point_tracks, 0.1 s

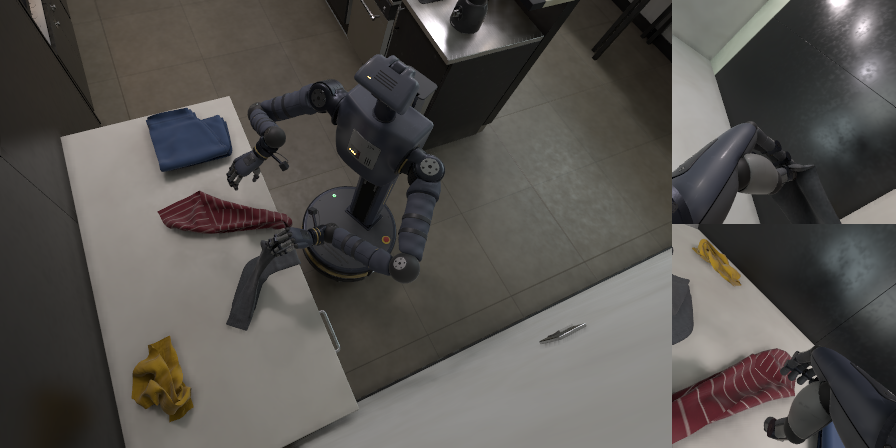R -333 -151 1453, -27 46 85, -79 39 -46, 61, tips 15 9 124, 21 85 126, 4 85 125, -13 86 122, -28 88 109. L -217 71 1315, -90 43 2, 17 32 93, 0, tips 17 -41 125, 22 -53 126, 8 -49 125, -13 -47 121, -27 -49 109. Base. Camera 2252, 11 -41 -90
0: (246.8, 162.6, 1.352)
1: (254.0, 178.1, 1.472)
2: (234.2, 185.7, 1.435)
3: (0.015, 0.009, 0.124)
4: (0.021, 0.085, 0.126)
5: (0.004, 0.085, 0.125)
6: (-0.013, 0.086, 0.122)
7: (-0.028, 0.088, 0.109)
10: (302.2, 228.7, 1.313)
11: (270.6, 245.1, 1.325)
12: (268.7, 243.5, 1.306)
13: (0.017, -0.041, 0.125)
14: (0.022, -0.053, 0.126)
15: (0.008, -0.049, 0.125)
16: (-0.013, -0.047, 0.121)
17: (-0.027, -0.049, 0.109)
base: (0.000, 0.000, 0.000)

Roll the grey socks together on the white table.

7: (-0.028, 0.087, 0.109)
10: (302.5, 228.5, 1.303)
11: (270.7, 245.1, 1.314)
12: (268.7, 243.4, 1.296)
13: (0.022, -0.086, 0.098)
14: (0.019, -0.026, 0.112)
15: (0.005, -0.039, 0.119)
17: (-0.027, -0.048, 0.109)
